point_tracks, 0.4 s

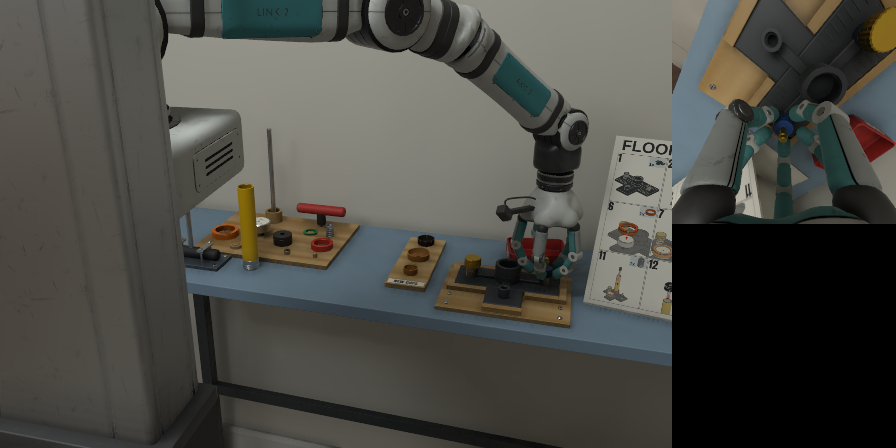R 372 75 1220, 2 92 38, 53 -33 78, 33, tips 0 -24 146, 23 -8 147, 14 20 147, -14 20 147, -23 -8 147. Base. Camera 1356, -2 -92 -38
0: (551.4, 201.8, 1.174)
1: (540.2, 270.7, 1.200)
2: (549.0, 259.4, 1.240)
3: (0.000, -0.024, 0.146)
4: (0.023, -0.008, 0.147)
5: (0.014, 0.020, 0.147)
6: (-0.014, 0.020, 0.147)
7: (-0.023, -0.008, 0.147)
base: (0.000, 0.000, 0.000)

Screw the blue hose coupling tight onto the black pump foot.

0: (551.7, 201.9, 1.174)
1: (553.4, 271.4, 1.196)
2: (536.5, 259.0, 1.243)
